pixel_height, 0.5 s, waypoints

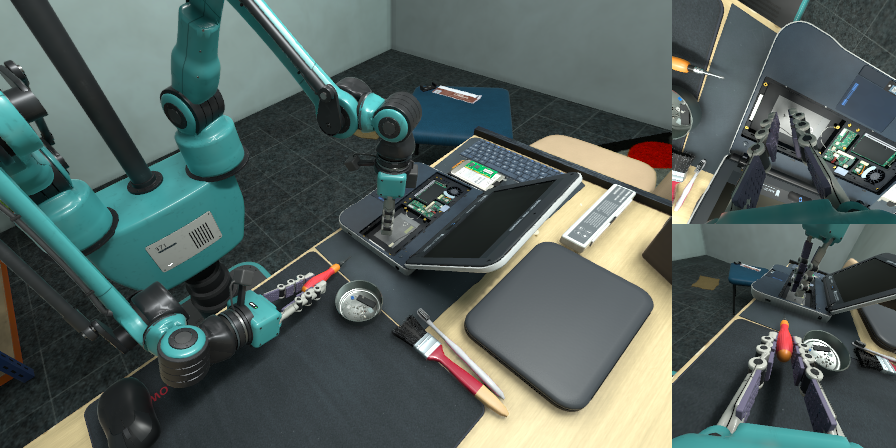R -112 568 394, 63 38 68, 75 -6 -66, 20. L 49 567 544, -7 100 1, 16 0 99, 16. Camera 620, -8 71 70, 99 11 0

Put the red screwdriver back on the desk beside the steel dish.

R311293023504501504515 L386222052500500500500
